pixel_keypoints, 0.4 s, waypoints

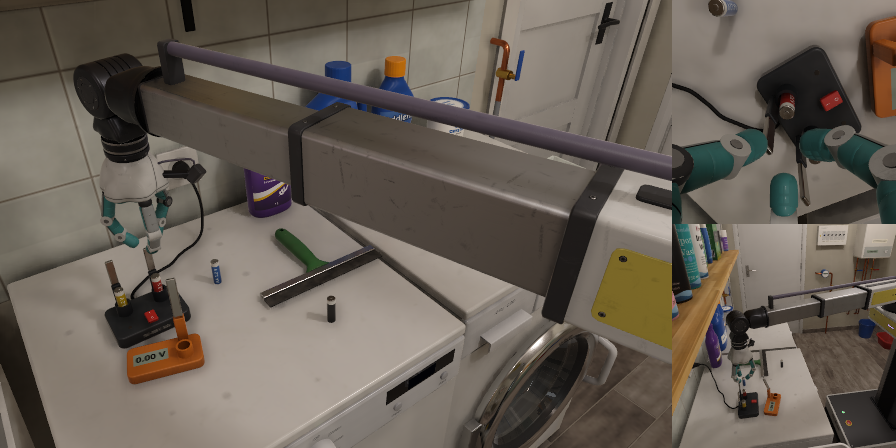R -296 23 809, -4 81 58, -41 52 -75, 24, tips 0 -20 146, 17 10 146, -17 10 146. Camera 613, 0 -83 -55

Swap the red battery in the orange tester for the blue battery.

R303417508329505509306530506t500496500i504502500m497502500
